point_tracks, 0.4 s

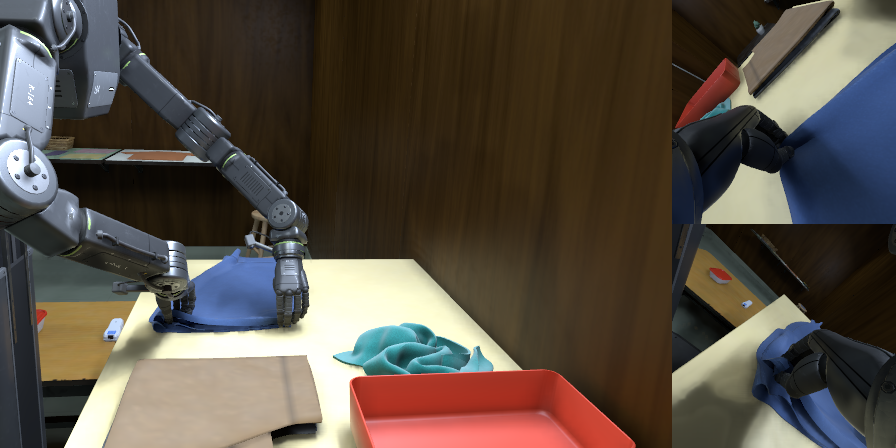R -318 183 1096, -8 89 44, -14 -45 88, 0, tips 13 38 101, 18 50 105, 3 52 105, -11 46 103, -23 47 92. L -105 185 1120, -5 96 27, -16 -27 95, 0, tips 15 -38 101, 17 -50 105, 5 -48 105, -11 -44 103, -24 -44 92. Base. Camera 454, 4 -97 -23
0: (165.5, 264.6, 1.043)
1: (168.4, 321.7, 1.087)
2: (169.6, 315.3, 1.105)
3: (0.013, 0.038, 0.101)
4: (0.018, 0.050, 0.105)
5: (0.003, 0.052, 0.105)
6: (-0.011, 0.046, 0.103)
7: (-0.023, 0.047, 0.092)
10: (283.4, 259.8, 1.088)
11: (281.2, 315.5, 1.130)
12: (281.9, 319.9, 1.111)
13: (0.015, -0.038, 0.101)
14: (0.017, -0.050, 0.105)
15: (0.005, -0.048, 0.105)
16: (-0.011, -0.044, 0.103)
17: (-0.024, -0.044, 0.092)
base: (0.000, 0.000, 0.000)

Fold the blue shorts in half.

0: (166.2, 260.8, 1.047)
1: (168.5, 318.7, 1.088)
2: (169.7, 312.8, 1.106)
3: (0.018, 0.067, 0.082)
4: (0.016, 0.028, 0.095)
5: (0.004, 0.038, 0.099)
6: (-0.011, 0.044, 0.103)
7: (-0.023, 0.046, 0.092)
10: (283.3, 257.2, 1.091)
11: (281.3, 313.0, 1.132)
12: (282.0, 317.3, 1.113)
13: (0.018, -0.066, 0.082)
14: (0.017, -0.026, 0.094)
15: (0.004, -0.037, 0.100)
16: (-0.010, -0.043, 0.103)
